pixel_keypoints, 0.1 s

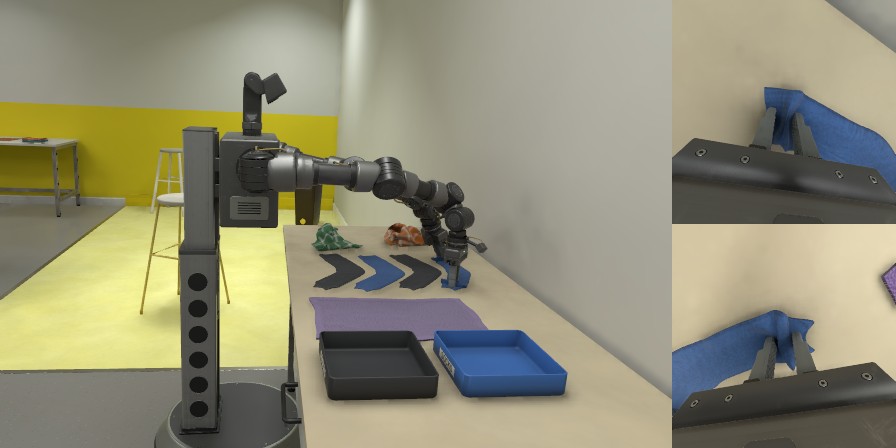R 379 187 1758, -4 97 22, -46 18 -87, 24. L 398 122 2037, 36 85 39, 44 22 -87, 24. Base. Camera 1385, 5 -97 -22

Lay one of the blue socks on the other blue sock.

R619534500617584497614589502 L595508501607551503602547498
